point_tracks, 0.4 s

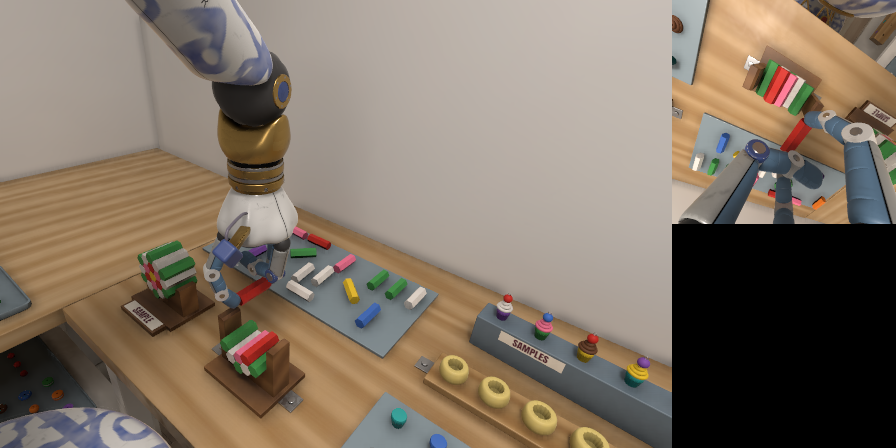R -95 86 498, -6 87 49, -78 -34 52, 50, tips 0 29 102, 31 17 147, -31 17 147. Base. Camera 1252, 7 -87 -48
0: (256.9, 206.5, 0.440)
1: (280.2, 302.1, 0.480)
2: (242.7, 278.3, 0.517)
3: (0.000, 0.029, 0.102)
4: (0.031, 0.017, 0.147)
5: (-0.031, 0.017, 0.147)
base: (0.000, 0.000, 0.000)

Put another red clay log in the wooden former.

0: (248.3, 250.6, 0.423)
1: (268.0, 343.5, 0.466)
2: (238.3, 321.5, 0.495)
4: (0.023, 0.016, 0.146)
5: (-0.024, 0.016, 0.146)
